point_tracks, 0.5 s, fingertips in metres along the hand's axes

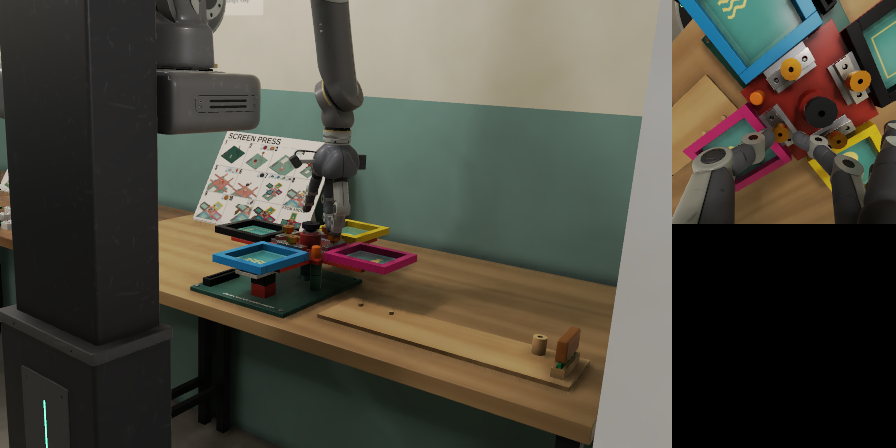R -6 0 1440, -4 97 22, -27 -23 94, 23, tips 0 -24 176, 30 125 157, 0 22 178, -30 125 157. Base. Camera 1267, 5 -97 -22
0: (334.8, 168.2, 1.413)
1: (335.0, 225.5, 1.420)
2: (329.8, 221.0, 1.460)
3 thumb: (0.000, -0.024, 0.176)
4 index: (0.030, 0.125, 0.157)
5 middle: (0.000, 0.022, 0.178)
6 ring: (-0.030, 0.125, 0.157)
base: (0.000, 0.000, 0.000)

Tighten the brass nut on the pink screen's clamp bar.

0: (334.3, 168.7, 1.411)
1: (341.6, 224.7, 1.434)
2: (321.7, 222.9, 1.442)
3 thumb: (0.000, -0.025, 0.176)
4 index: (0.030, 0.124, 0.158)
6 ring: (-0.030, 0.124, 0.157)
